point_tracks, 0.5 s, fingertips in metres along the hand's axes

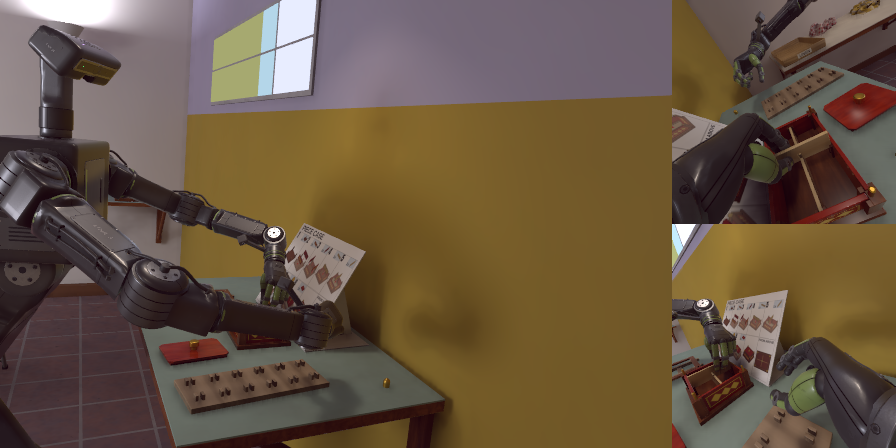R -64 229 1164, -44 44 78, 71 -37 60, 30, tips 15 25 124, 24 70 126, 6 70 126, -10 40 66, -22 39 60. L -197 233 1395, -25 96 -10, -44 -2 90, 1, tips 15 -40 123, 21 -55 126, 5 -56 124, -10 -41 66, -22 -39 60. Base. Camera 535, 10 -98 -15
0: (329.6, 307.3, 1.070)
1: (298.7, 329.1, 1.149)
2: (315.0, 318.4, 1.179)
3 thumb: (0.015, 0.025, 0.124)
4 index: (0.024, 0.070, 0.126)
5 middle: (0.006, 0.070, 0.126)
6 ring: (-0.010, 0.040, 0.066)
7 little: (-0.022, 0.039, 0.060)
10: (274.6, 265.5, 1.407)
11: (261.8, 307.5, 1.404)
12: (264.2, 308.8, 1.385)
13 thumb: (0.015, -0.040, 0.123)
14 index: (0.021, -0.055, 0.126)
15 middle: (0.005, -0.056, 0.124)
16 ring: (-0.010, -0.041, 0.066)
17 little: (-0.022, -0.039, 0.060)
base: (0.000, 0.000, 0.000)

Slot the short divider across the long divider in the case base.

3 thumb: (0.015, 0.024, 0.124)
4 index: (0.024, 0.069, 0.126)
5 middle: (0.006, 0.070, 0.125)
7 little: (-0.021, 0.039, 0.060)
10: (273.7, 274.2, 1.410)
11: (261.0, 316.1, 1.407)
12: (263.4, 317.5, 1.389)
13 thumb: (0.015, -0.048, 0.120)
14 index: (0.021, -0.051, 0.125)
15 middle: (0.005, -0.053, 0.123)
17 little: (-0.021, -0.039, 0.060)
